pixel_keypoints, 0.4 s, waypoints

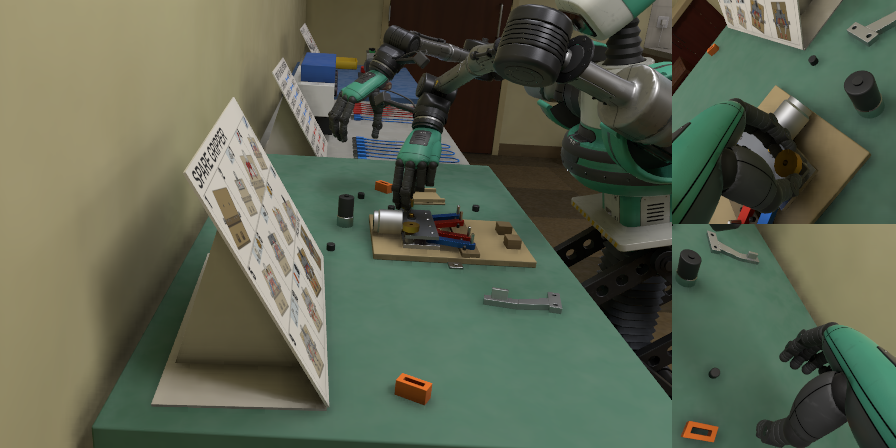R 50 -196 1461, -5 93 36, -86 14 -48, 67, tips 15 6 125, 21 88 126, 4 88 126, -12 88 122, -28 90 109. L 132 -45 1266, -5 94 34, 35 -30 89, 22, tips 15 -29 124, 23 -65 125, 6 -66 125, -10 -42 56, -22 -42 51. Base. Camera 446, 5 -94 -35

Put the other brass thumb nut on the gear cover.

R525282500537362499506367501t500501500i500499500m500500500r500500500 L574373501570463495567469506t503482495i498511497m500510496r500500500l500500500 B500500500
